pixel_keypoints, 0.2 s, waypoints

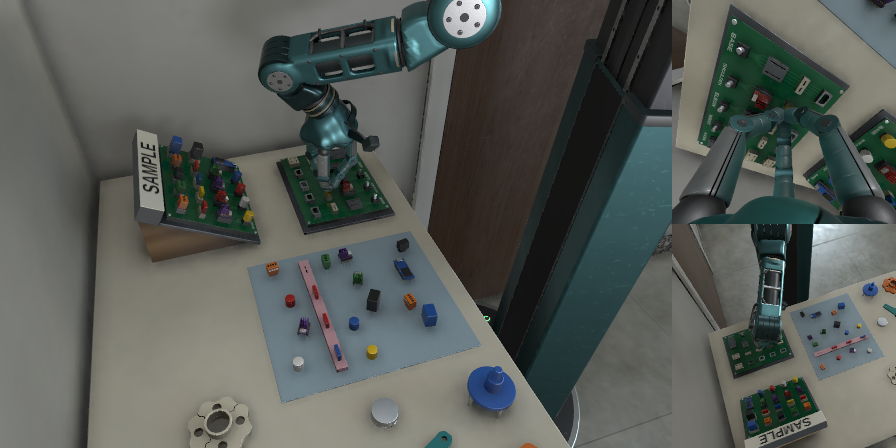R -12 -78 919, 0 74 67, -95 20 -23, 0, tips 0 -7 153, 6 4 152, -7 4 152. Base. Camera 1370, 0 -74 -67

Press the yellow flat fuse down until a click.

R492356507499439506488442506t500504497i495497498m505497498 B500500500
